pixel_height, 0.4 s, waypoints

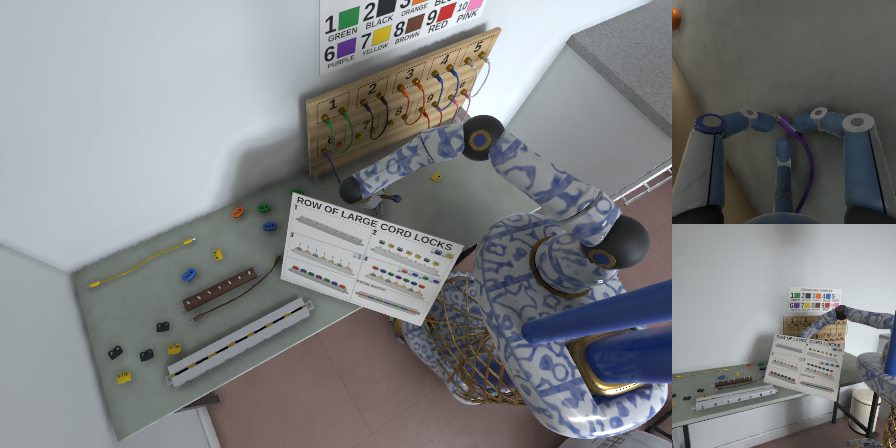R 176 1007 555, 40 83 40, -59 56 -58, 23, tips 0 -19 133, 17 10 132, -18 10 132. Base. Camera 1016, 4 91 41, 100 -4 0

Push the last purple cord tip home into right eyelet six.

R376196003500500500487t500507500i494496500m506496500 B500500500
